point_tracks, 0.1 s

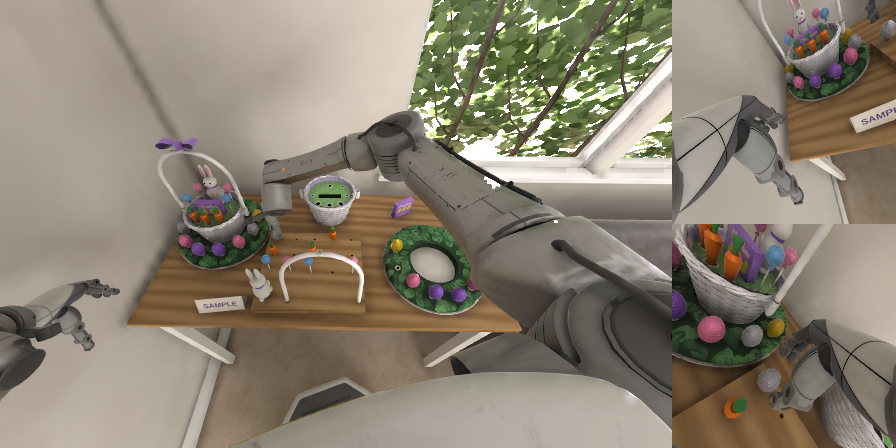R -220 5 813, 0 66 75, -46 -67 58, 60, tips 12 13 134, 26 89 135, 6 89 136, -11 43 71. L -542 213 525, 0 65 76, 30 72 -62, 104, tips 9 10 133, 25 -112 135, 6 -113 135, -11 -113 131. Base. Head -17 49. Camera 721, 0 -66 -75
0: (265.9, 199.7, 0.722)
1: (276.9, 232.0, 0.790)
2: (270.2, 217.0, 0.836)
3: (0.012, 0.013, 0.134)
4: (0.026, 0.089, 0.135)
5: (0.006, 0.089, 0.136)
6: (-0.011, 0.043, 0.071)
10: (51.5, 293.4, 0.434)
11: (90.1, 343.5, 0.486)
12: (108.9, 290.9, 0.563)
13: (0.009, 0.010, 0.133)
14: (0.025, -0.112, 0.135)
15: (0.006, -0.113, 0.135)
16: (-0.011, -0.113, 0.131)
base: (0.000, 0.000, 0.000)
head: (-0.298, 0.851)

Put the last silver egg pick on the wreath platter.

0: (266.2, 201.0, 0.727)
1: (277.1, 232.9, 0.794)
2: (270.6, 218.2, 0.840)
3: (0.013, 0.015, 0.134)
4: (0.025, 0.087, 0.135)
5: (0.006, 0.087, 0.136)
head: (-0.296, 0.851)
